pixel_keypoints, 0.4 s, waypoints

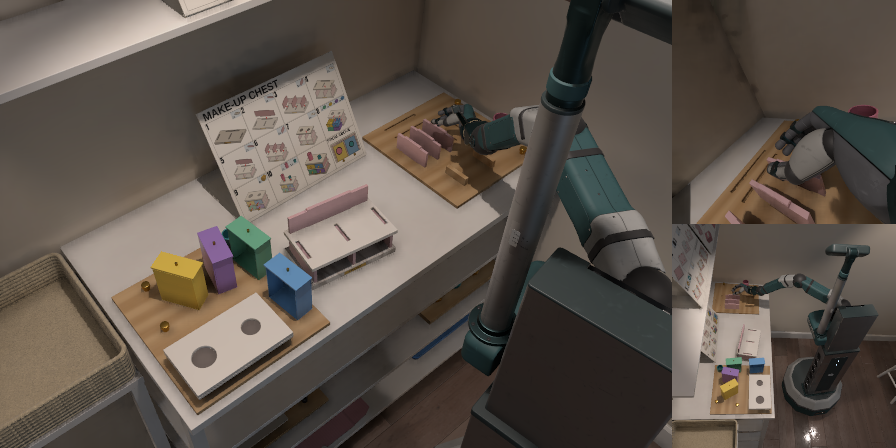R 282 -288 1774, -69 -4 72, 61 -57 55, 21, tips 15 29 125, 21 65 126, 4 65 125. Base. Camera 1980, 0 -69 -73

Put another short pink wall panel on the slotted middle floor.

R642346512600350508610339511t500500500i500500500m500500500 B500500500
